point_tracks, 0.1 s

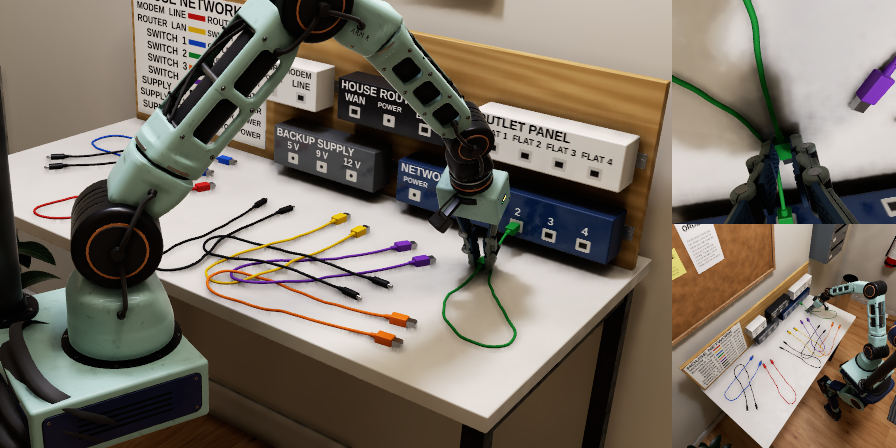R 237 50 1545, 20 64 74, -88 -22 42, 15. Base. Camera 1492, 4 -91 -41
0: (474.4, 205.4, 1.456)
1: (491.1, 256.1, 1.538)
2: (470.8, 251.1, 1.553)
base: (0.000, 0.000, 0.000)

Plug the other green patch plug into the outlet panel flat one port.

0: (474.2, 202.5, 1.455)
1: (485.7, 252.8, 1.540)
2: (474.1, 249.9, 1.548)
